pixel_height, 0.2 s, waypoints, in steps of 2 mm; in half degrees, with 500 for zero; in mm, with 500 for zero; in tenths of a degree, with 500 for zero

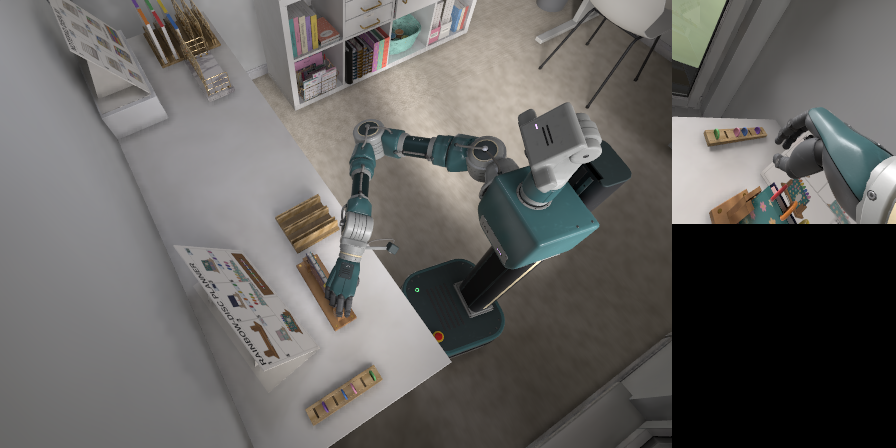R 9 1041 285, -10 89 -44, -26 -45 -85, 13, tips 15 33 124, 24 61 126, 7 61 125, -10 41 65, -21 40 59. Base. Camera 1990, -1 89 46, 100 1 0

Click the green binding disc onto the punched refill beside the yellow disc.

R350321470498521486501t500500500i500499500m500499500r500500500l500500500 B500500500
